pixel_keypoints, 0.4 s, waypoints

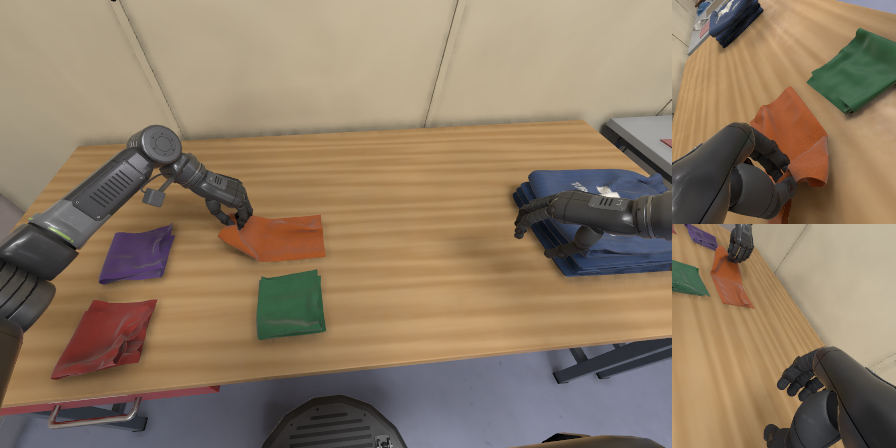R 361 32 514, -13 53 84, -71 -64 29, 41, tips 14 19 124, 21 75 125, 4 75 126, -13 76 122, -28 78 109. L -239 -2 667, -9 64 76, -99 0 -12, 0, tips 18 -44 122, 21 -59 126, 4 -57 125, -13 -52 122, -28 -54 110. Base. Head -6 49. Camera 1388, 0 -64 -77

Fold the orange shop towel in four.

R758466500713541501684509498t500500500i500499500m500500500r500499500l500499500 L405428478404487478414487480t500486494i499513495m500505498r500500500l500500500 B500500500
